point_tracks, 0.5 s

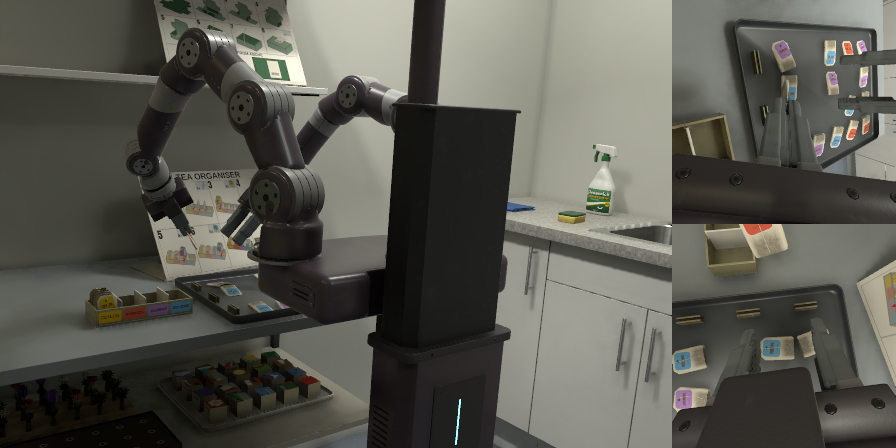R -251 27 1584, -62 77 -15, -58 -32 75, 50. L -347 9 1488, 23 66 72, 87 -47 15, 1. Base. Camera 475, 5 -98 -18
0: (263.2, 196.4, 1.602)
1: (238.8, 238.9, 1.557)
2: (225.4, 229.2, 1.610)
10: (161.8, 190.5, 1.402)
11: (187.9, 224.6, 1.490)
12: (179.5, 228.9, 1.487)
base: (0.000, 0.000, 0.000)

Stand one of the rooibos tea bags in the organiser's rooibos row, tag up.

0: (306.0, 197.3, 1.643)
1: (290.3, 243.2, 1.613)
2: (294.2, 241.8, 1.683)
10: (139.4, 183.5, 1.377)
11: (157.9, 233.0, 1.429)
12: (150.2, 232.7, 1.435)
